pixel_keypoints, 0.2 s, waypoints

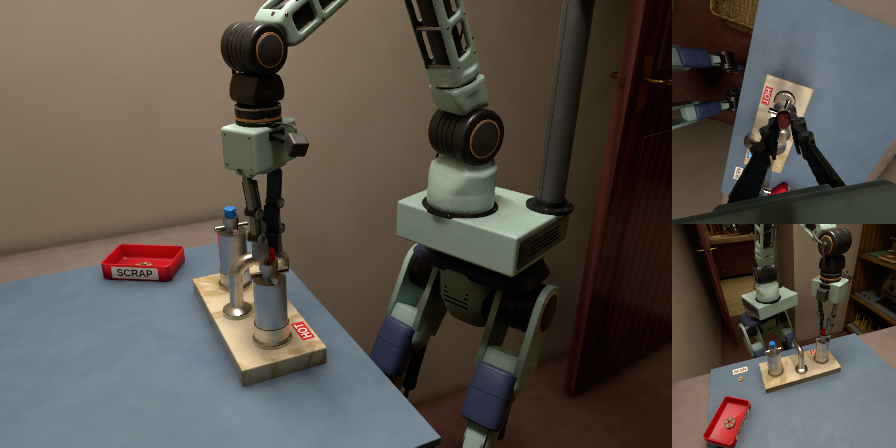R -103 28 886, 1 92 39, -52 34 -78, 20. Base. Camera 581, 0 -92 -39

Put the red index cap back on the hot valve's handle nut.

R425417503434528494426535511
